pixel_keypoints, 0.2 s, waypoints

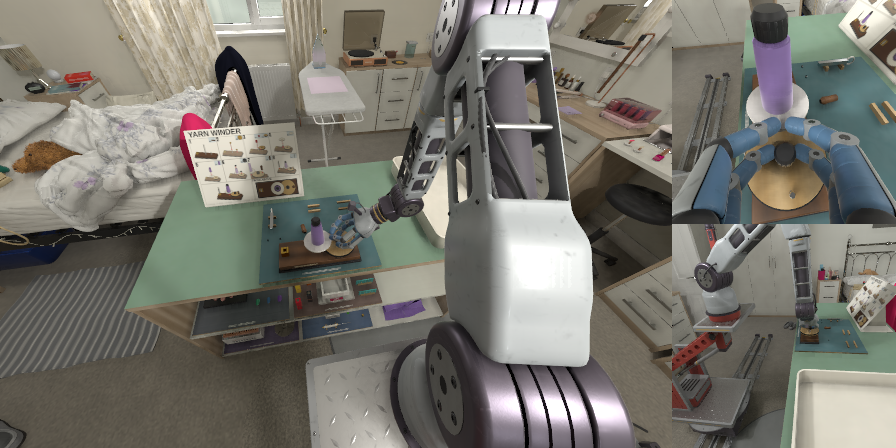R 0 41 732, -77 44 47, -3 -76 65, 3, tips 18 -10 144, 18 9 143, -18 18 147, -18 -17 146. Base. Head -10 49. Camera 1456, 0 -66 -75

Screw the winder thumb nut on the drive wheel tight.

R529493499499520505499515496t500521488i500471482m500459475r500539476 B500500500 E500500
